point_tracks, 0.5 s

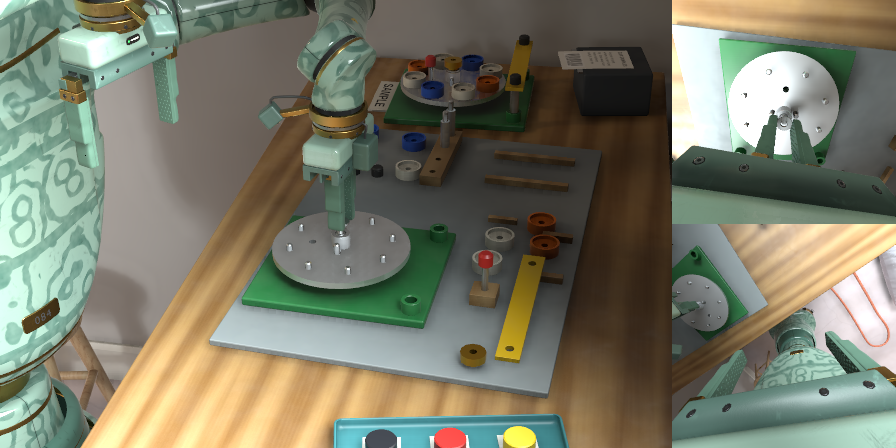R -215 -96 1163, 4 86 51, -57 44 -70, 110. L 7 -11 1404, 3 86 51, 41 -48 78, 20. Base. Camera 794, -4 -86 -51
0: (112.3, 21.0, 1.102)
1: (169.9, 108.2, 1.208)
2: (82.8, 155.7, 1.117)
10: (337.8, 127.6, 1.342)
11: (346.7, 206.6, 1.419)
12: (333.8, 221.4, 1.388)
base: (0.000, 0.000, 0.000)

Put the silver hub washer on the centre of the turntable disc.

0: (112.6, 21.2, 1.102)
1: (170.2, 108.4, 1.208)
2: (83.1, 156.0, 1.117)
10: (337.6, 138.7, 1.350)
11: (345.1, 218.6, 1.423)
12: (335.5, 229.8, 1.400)
